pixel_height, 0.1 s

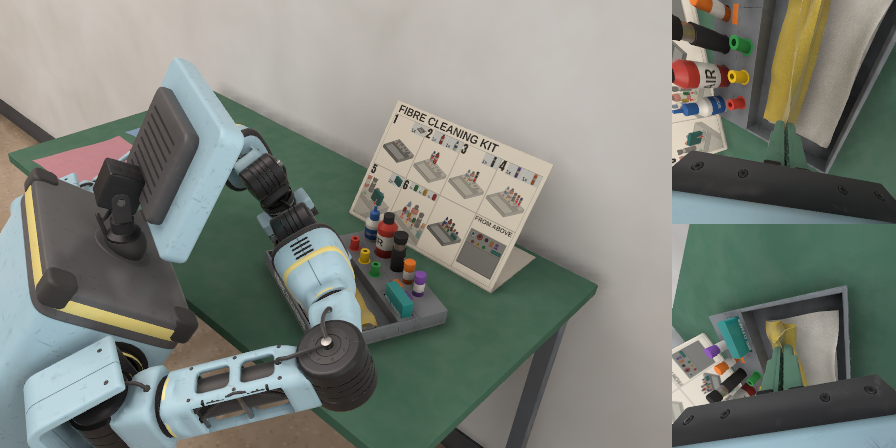R 57 838 992, 43 88 19, -81 47 -35, 2. L -15 838 1160, 43 88 19, -81 47 -36, 2. Base. Camera 920, 3 56 83, 100 -6 0

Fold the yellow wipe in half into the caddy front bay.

R335301074504500492498 L301248073503500493502 B500500500
